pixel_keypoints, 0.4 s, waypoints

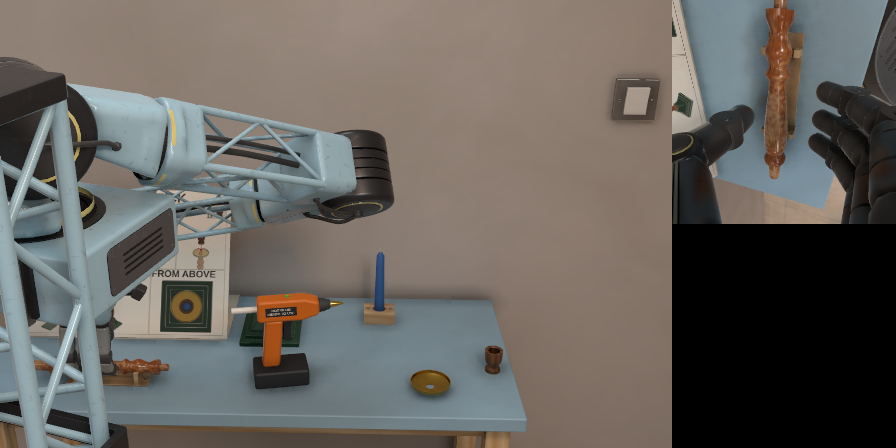R -423 225 1503, 1 79 62, -2 62 -79, 58, tips 0 -42 176, 30 39 178, 0 39 178, -30 39 178. Camera 878, 0 -92 -39

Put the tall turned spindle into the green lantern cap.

R255623513273672511263716514t500502500i500498500m500498500r500498500
